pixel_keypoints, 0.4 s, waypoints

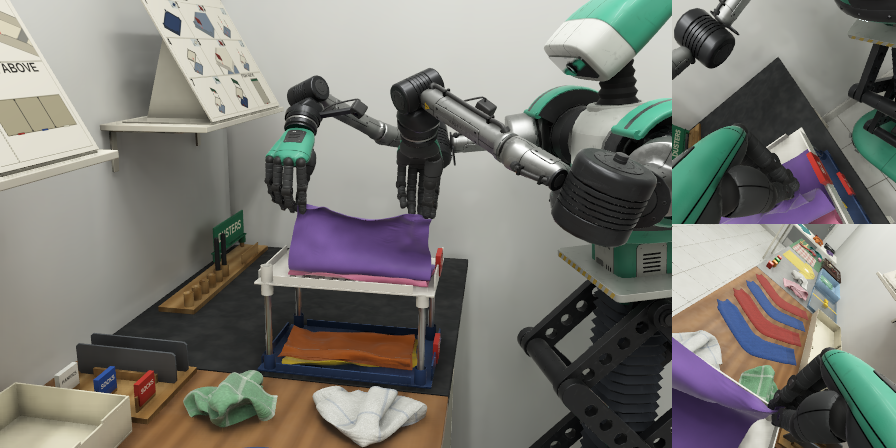R -65 -33 1184, -2 99 17, -23 16 -96, 0, tips 14 44 125, 23 52 126, 4 50 125, -13 47 122, -28 49 109. L 156 -22 1135, -1 99 16, -20 15 -97, 0, tips 12 -47 124, 21 -50 125, 3 -49 126, -13 -47 122, -27 -49 109. Base. Camera 556, 0 -97 -25

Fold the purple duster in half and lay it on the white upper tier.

R458365480460467482456471481t503516494i498488496m501496498r500500500l500500500 L592370479590480481591477481t504484494i499510496m501506497r500500500l500500500 B500500500
